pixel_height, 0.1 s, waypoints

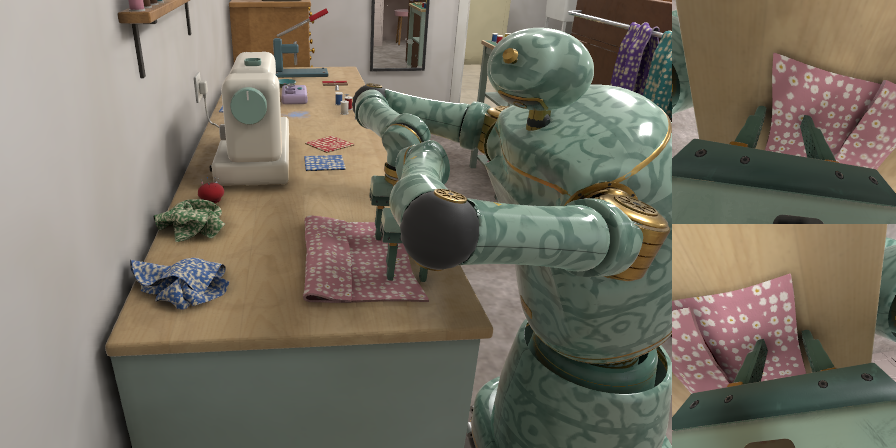R 119 539 1010, -7 100 -1, 100 7 5, 50. L 130 539 857, -7 100 -1, -100 -7 -4, 50. Base. Camera 686, 0 46 89, 100 0 0

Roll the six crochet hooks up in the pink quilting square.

R392234145500500500496 L405273145500500501496 B500501500
